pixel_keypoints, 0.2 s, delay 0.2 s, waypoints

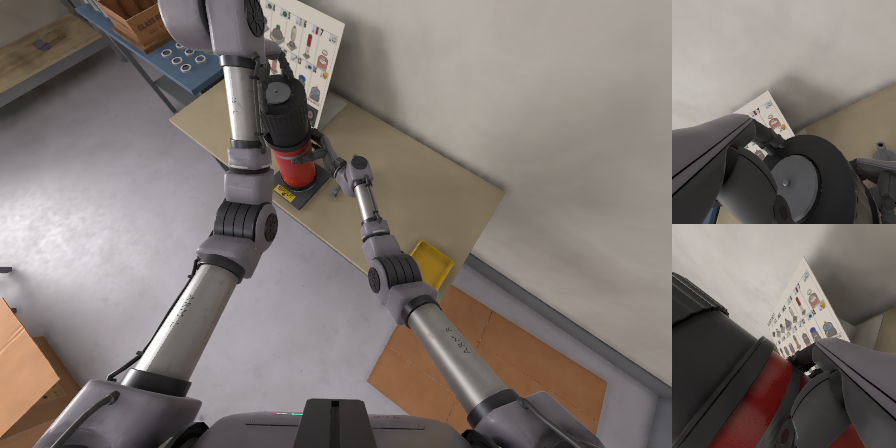R -120 -257 718, -99 -15 5, 15 -93 34, 96, tips 15 -21 119, 26 111 122, 5 110 124, -16 109 121, -39 100 105. L -145 -323 540, 1 32 95, -39 87 -29, 96, tips 17 13 122, 26 -105 125, 5 -107 125, -11 -40 66, -27 -38 60. Base. Camera 790, 0 -35 -94

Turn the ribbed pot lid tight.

R498387499457404499465360500t498515504i499488504m500493501r500493502l499498501 L427237550430336539454294535t495494501i500500500m500503502r500500500l500500499 B500500500
